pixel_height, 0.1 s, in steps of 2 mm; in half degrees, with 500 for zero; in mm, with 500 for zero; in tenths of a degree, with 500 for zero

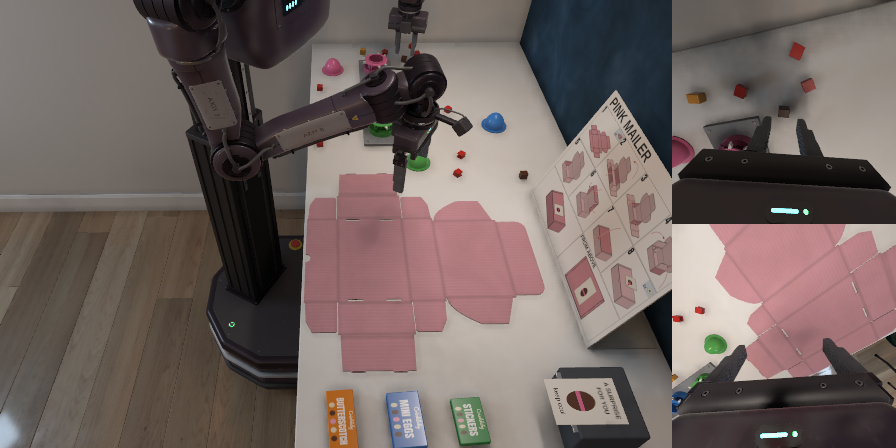R 148 714 774, 0 100 0, -49 0 -87, 110. L 209 852 1463, 0 100 0, 96 0 -27, 36. Base. Camera 1698, 0 75 66, 100 1 0

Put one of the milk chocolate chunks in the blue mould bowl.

R410167492500500500500 L404049422500500500500 B500500500
